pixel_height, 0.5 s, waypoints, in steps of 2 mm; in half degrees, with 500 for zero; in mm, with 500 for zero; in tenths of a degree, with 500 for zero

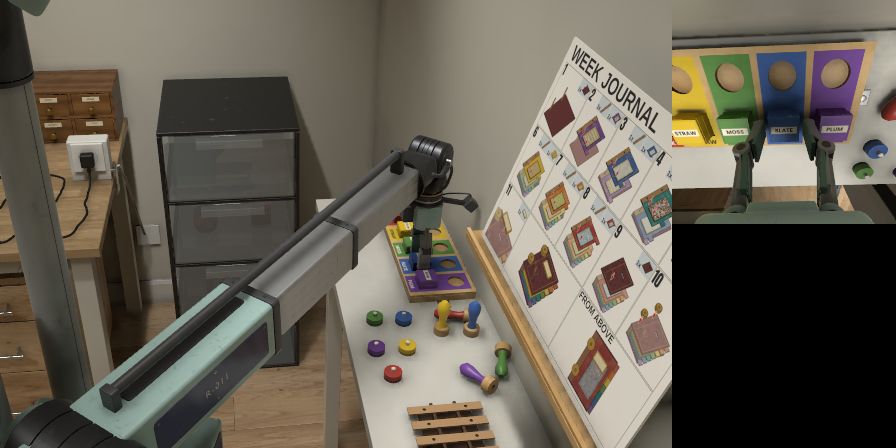R 197 893 1307, 0 100 0, 14 0 -99, 48. Base. Camera 1788, 1 53 85, 100 -3 0

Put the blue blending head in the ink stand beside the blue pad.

R418252461500501500495 B499500500
